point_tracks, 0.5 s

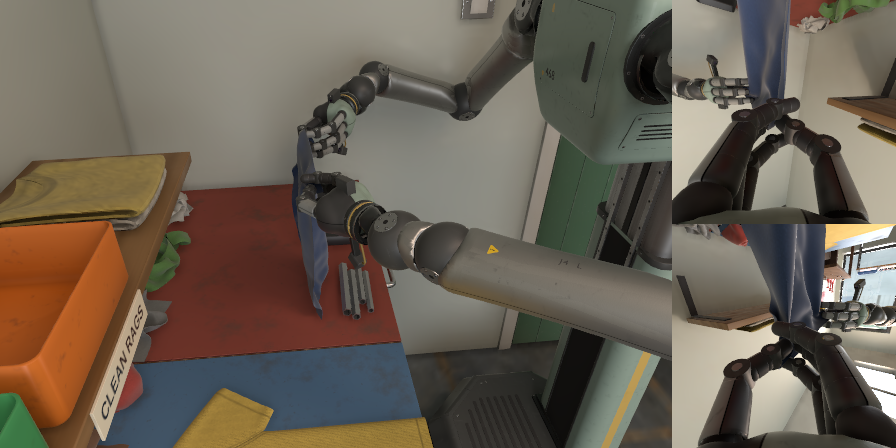R -52 -159 983, -45 61 -66, 89 23 -39, 0, tips 0 0 141, 23 -4 142, 0 11 148, -23 -3 144. L -41 -54 821, -51 -32 80, -85 31 -42, 0, tips 0 -1 143, 23 7 142, 0 -13 150, -23 6 143. Base. Camera 1511, -3 -84 -54
0: (335.8, 114.8, 1.062)
1: (304.4, 141.8, 0.987)
2: (313.2, 143.5, 0.979)
3: (0.000, 0.000, 0.141)
4: (0.023, -0.004, 0.142)
5: (0.000, 0.011, 0.148)
6: (-0.023, -0.003, 0.144)
10: (349.3, 212.4, 0.726)
11: (305.1, 192.0, 0.817)
12: (315.7, 188.6, 0.825)
13: (0.000, -0.001, 0.143)
14: (0.023, 0.007, 0.142)
15: (0.000, -0.013, 0.150)
16: (-0.023, 0.006, 0.143)
base: (0.000, 0.000, 0.000)

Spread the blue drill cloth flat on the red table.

0: (320.2, 127.5, 1.070)
1: (285.9, 157.2, 1.002)
2: (294.0, 159.2, 0.994)
3: (0.000, 0.008, 0.137)
5: (0.000, -0.003, 0.142)
6: (-0.023, -0.004, 0.142)
10: (325.2, 227.4, 0.741)
11: (282.7, 210.0, 0.833)
12: (293.0, 206.2, 0.842)
13: (0.000, -0.013, 0.136)
15: (0.000, 0.005, 0.142)
16: (-0.023, 0.006, 0.142)
